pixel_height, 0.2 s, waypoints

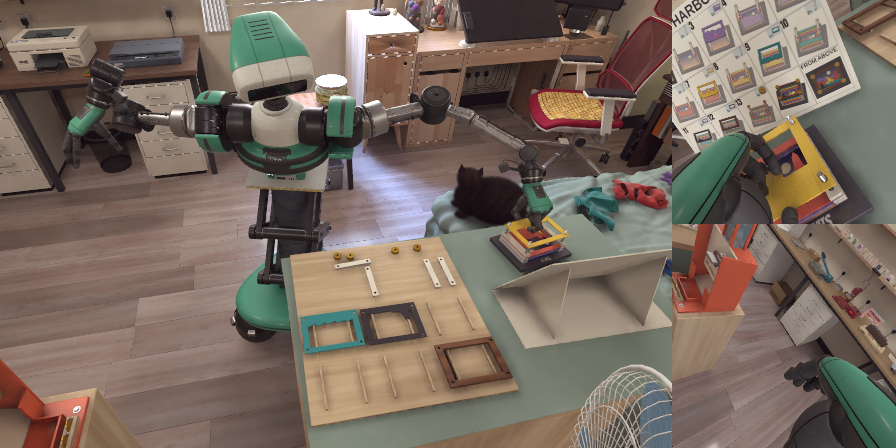R -655 616 986, 0 100 0, -72 0 -70, 96, tips 15 -12 123, 21 106 124, 4 106 125, -13 107 122, -28 104 102. L 572 852 958, -12 99 -2, -35 -2 94, 23, tips 17 -21 107, 17 -72 108, 7 -45 63, -10 -42 56, -22 -42 51. Base. Camera 925, 0 66 75, 100 0 0

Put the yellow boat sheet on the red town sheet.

R096155308500499500500t500500500m500500500 L520228060500499498485t499496499i500505498m500500500r500500500l501501501 B500500500
